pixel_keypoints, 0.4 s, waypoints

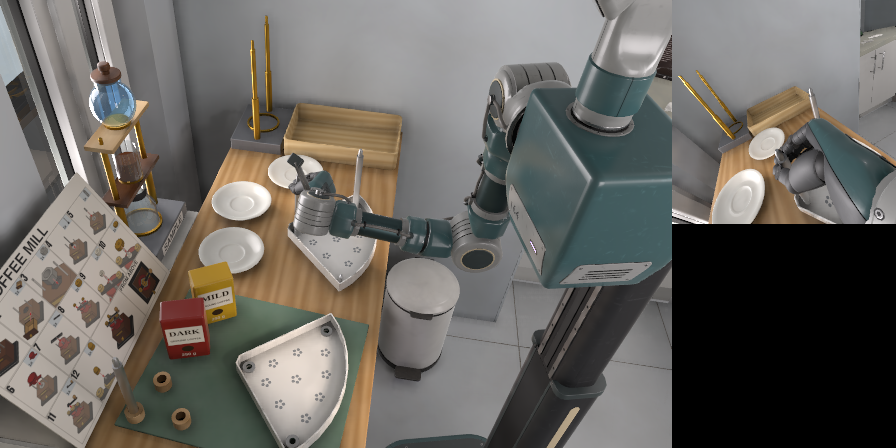R -87 -88 1302, -60 -4 80, 73 -45 52, 2, tips 16 36 123, 21 49 124, 4 56 125, -12 55 122, -28 52 110. Base. Camera 993, 5 -73 -69

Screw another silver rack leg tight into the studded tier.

R491446498460446503465442500t503535481i499487493m501488494r501493497l500500500 B500500500
